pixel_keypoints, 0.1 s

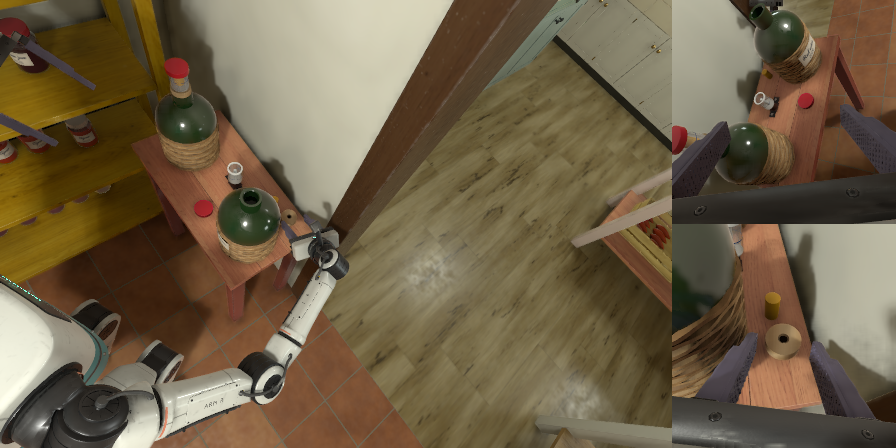R -123 -5 1075, -46 -41 79, 89 -28 37, 62. L -551 -231 725, 55 38 75, -52 85 -6, 128. Camera 1058, 25 -40 -88

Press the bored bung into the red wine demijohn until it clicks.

R475521503447501504469491501
